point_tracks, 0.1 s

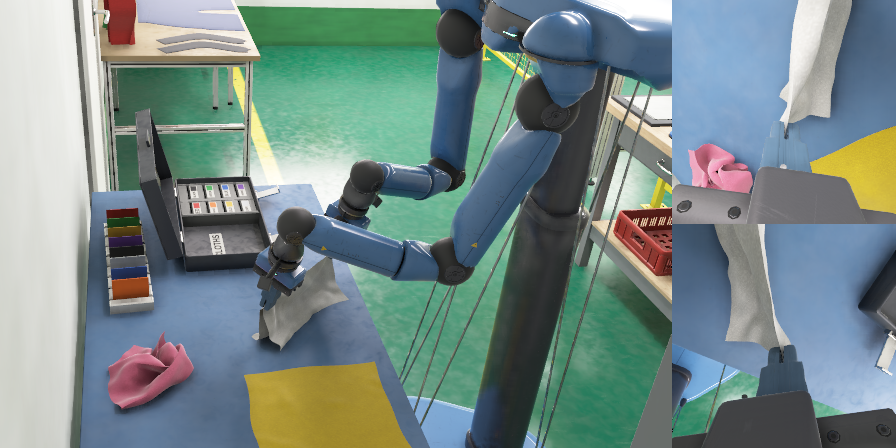R -9 64 1866, -35 75 56, -79 -56 26, 2. L -142 163 1671, -29 71 64, 79 55 -26, 2. Base. Camera 1102, 8 -86 -50
0: (349.2, 211.3, 1.799)
1: (334.7, 252.9, 1.863)
2: (327.3, 247.6, 1.868)
10: (281.7, 261.5, 1.595)
11: (271.5, 303.4, 1.669)
12: (263.4, 297.4, 1.674)
base: (0.000, 0.000, 0.000)

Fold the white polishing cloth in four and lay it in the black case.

0: (359.6, 210.4, 1.784)
1: (341.4, 250.9, 1.849)
2: (333.5, 244.8, 1.854)
10: (295.0, 263.0, 1.575)
11: (281.1, 303.0, 1.652)
12: (272.4, 296.1, 1.656)
